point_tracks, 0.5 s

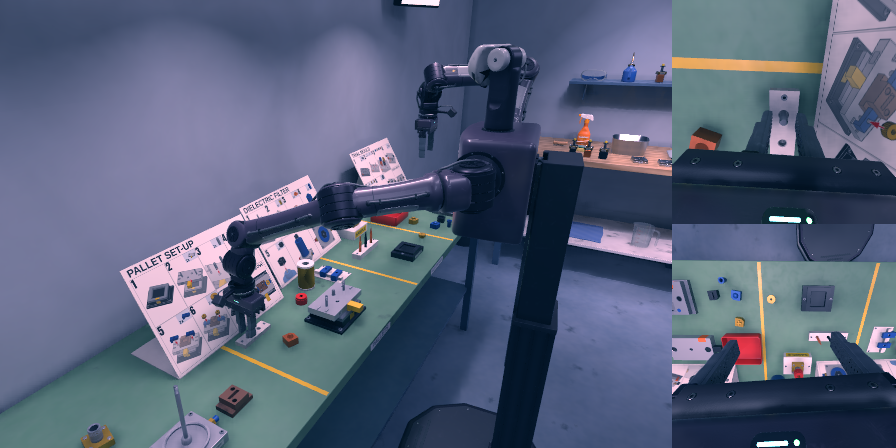R 337 -274 1614, 2 92 39, -43 36 -83, 110. L -244 292 1189, 2 92 39, -83 -21 52, 27. Base. Camera 766, -2 -92 -39
0: (427.3, 117.0, 1.567)
1: (429.6, 145.9, 1.668)
2: (420.5, 153.6, 1.560)
10: (241.8, 291.7, 1.142)
11: (240.1, 326.3, 1.202)
12: (252.5, 332.0, 1.177)
base: (0.000, 0.000, 0.000)

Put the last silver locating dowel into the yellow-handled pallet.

0: (427.5, 116.9, 1.567)
1: (429.7, 145.9, 1.667)
2: (420.7, 153.5, 1.560)
10: (242.1, 293.6, 1.145)
11: (243.7, 329.6, 1.197)
12: (249.0, 332.1, 1.187)
